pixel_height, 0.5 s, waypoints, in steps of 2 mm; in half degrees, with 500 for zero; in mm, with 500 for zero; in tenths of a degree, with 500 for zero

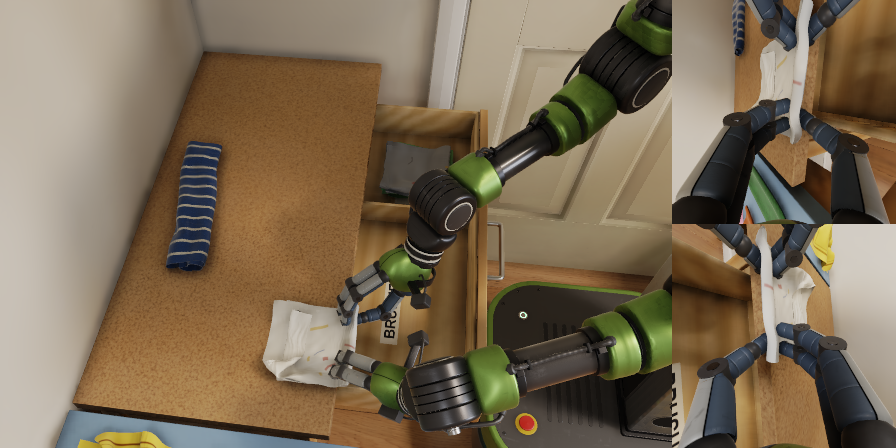R -10 913 462, -80 46 -39, -53 -85 7, 2, tips 0 -20 144, 12 0 145, -12 -1 145. L -21 912 372, -72 50 48, 53 85 -8, 1, tips 0 19 145, 12 0 146, -12 2 146. Base. Camera 1697, -2 82 57, 100 3 0

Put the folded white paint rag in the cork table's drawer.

R346312393500500500498t500508498i500494498m500493498 L340366394500500500499t500491497i500506497m500506497 B500500500
